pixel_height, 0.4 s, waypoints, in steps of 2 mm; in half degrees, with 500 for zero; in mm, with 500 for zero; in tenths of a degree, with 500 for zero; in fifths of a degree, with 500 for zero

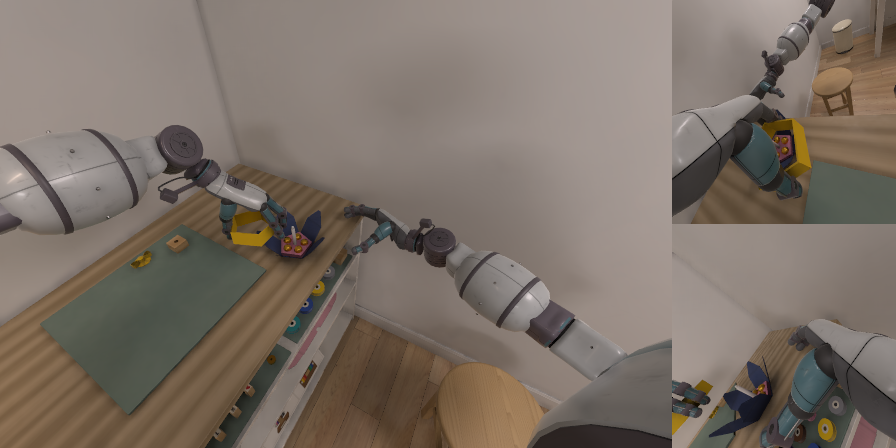R 43 590 587, -98 18 -10, -9 6 99, 119, tips 21 -27 144, 30 143 145, 6 144 146. L -206 507 497, -1 100 0, -99 -1 -13, 101, tips 21 0 154, 34 -124 155, 8 -119 155. Base. Head -24 44. Camera 1464, 0 69 72, 100 0 0

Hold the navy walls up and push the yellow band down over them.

R350229437t501500499i500500500m500500500 L219257465501500499485t500492501i500502501m500507500 B500500500 E500500
